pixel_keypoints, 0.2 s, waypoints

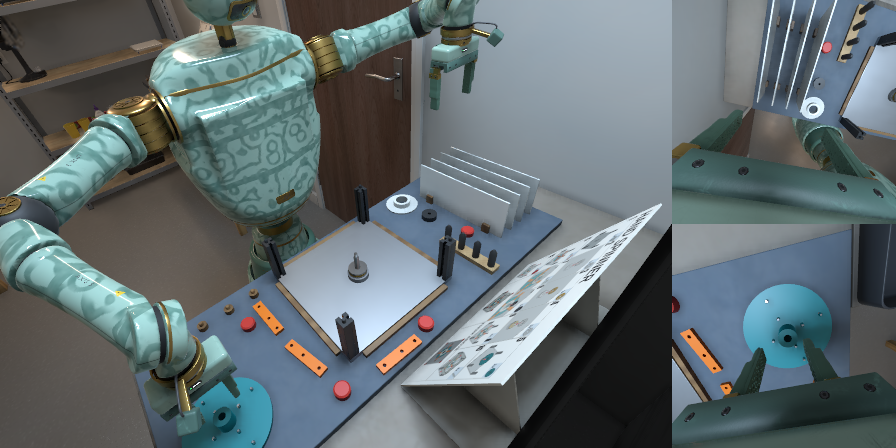R -196 293 560, 14 75 65, -77 50 -41, 53. L 282 -313 836, 13 75 65, -78 48 -40, 110. Base. Camera 1452, -13 -75 -65

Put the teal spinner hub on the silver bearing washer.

R350725510400753507360798509 L618228500 B500500500
